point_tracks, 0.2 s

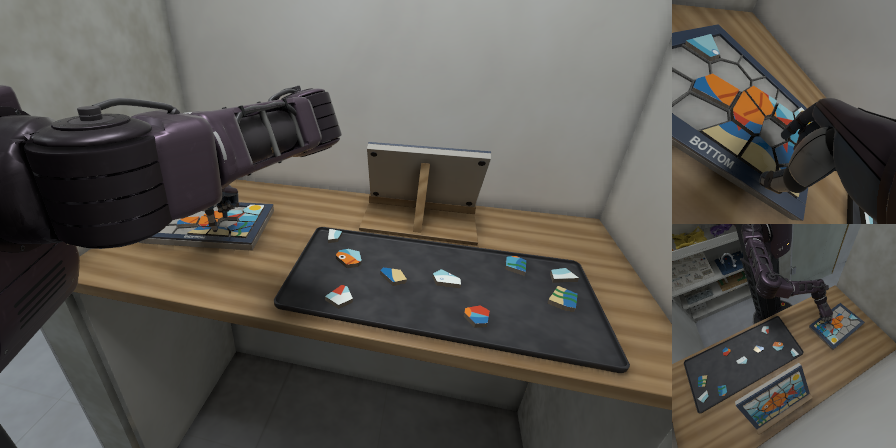R -265 -9 877, 1 85 52, 13 -52 85, 30, tips 13 10 105, 13 69 106, 5 36 60, -8 34 54, -18 33 49. Base. Camera 1307, 0 -87 -50
0: (209.4, 170.4, 0.814)
1: (214.7, 224.6, 0.856)
2: (223.1, 213.5, 0.898)
3: (0.013, 0.010, 0.105)
4: (0.013, 0.069, 0.106)
5: (0.005, 0.036, 0.060)
6: (-0.008, 0.034, 0.054)
7: (-0.018, 0.033, 0.049)
base: (0.000, 0.000, 0.000)

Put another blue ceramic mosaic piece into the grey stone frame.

0: (226.9, 170.5, 0.792)
1: (231.2, 226.7, 0.831)
2: (239.2, 214.2, 0.877)
3: (0.013, 0.007, 0.105)
4: (0.012, 0.071, 0.106)
5: (0.005, 0.036, 0.061)
6: (-0.008, 0.034, 0.055)
